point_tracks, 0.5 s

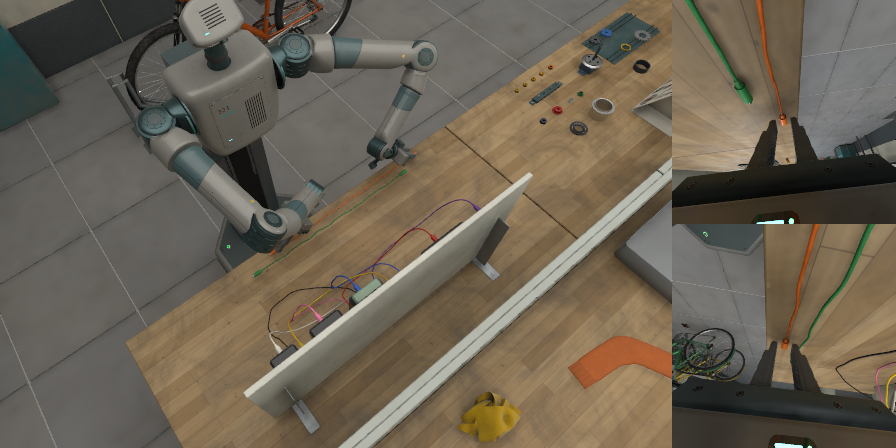R -218 81 1665, -53 74 42, 63 67 -39, 26. L 301 -288 1851, 57 -6 82, -63 -67 39, 26. Base. Camera 2341, -3 -48 -88
0: (291.6, 220.8, 1.615)
1: (271.9, 240.7, 1.673)
2: (279.1, 249.3, 1.656)
10: (395.4, 150.2, 1.753)
11: (405.1, 149.0, 1.860)
12: (412.9, 155.8, 1.843)
base: (0.000, 0.000, 0.000)

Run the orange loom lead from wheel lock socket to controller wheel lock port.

0: (289.8, 224.2, 1.622)
1: (270.4, 244.1, 1.681)
2: (277.6, 252.7, 1.664)
10: (397.1, 150.9, 1.768)
11: (406.7, 149.7, 1.875)
12: (414.3, 156.6, 1.857)
